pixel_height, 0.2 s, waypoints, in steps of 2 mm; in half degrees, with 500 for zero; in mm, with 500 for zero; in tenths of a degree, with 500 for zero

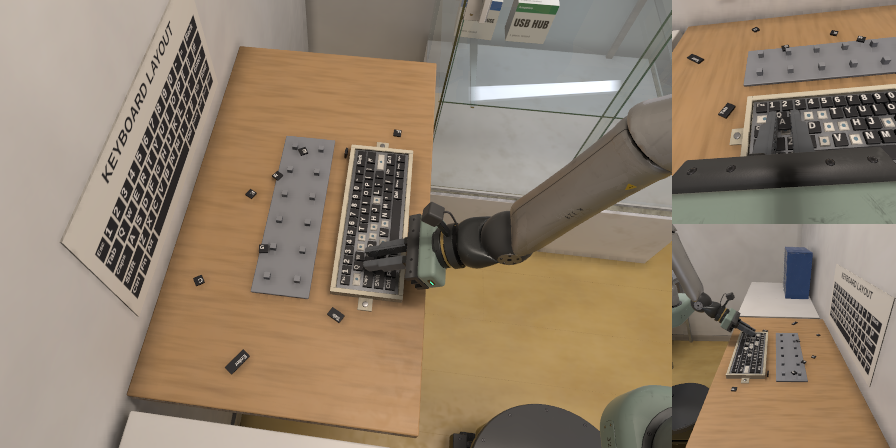R 56 760 365, -84 53 11, 13 0 99, 15. Base. Camera 1652, -1 87 49, 100 1 0

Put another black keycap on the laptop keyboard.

R373258444500500500485 B500500500
